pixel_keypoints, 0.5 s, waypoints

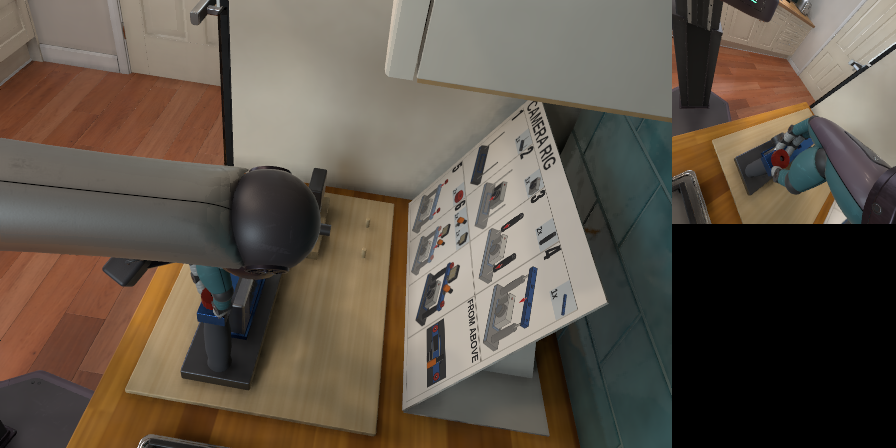R -135 79 601, -11 73 68, -44 -64 62, 21, tips 15 28 124, 24 65 125, 5 64 124, -10 41 57, -22 41 52. Camera 643, 10 -73 -68

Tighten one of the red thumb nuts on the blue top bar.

R373484500371614507386592493t502519494i499492498m500494498r500502499l500500499
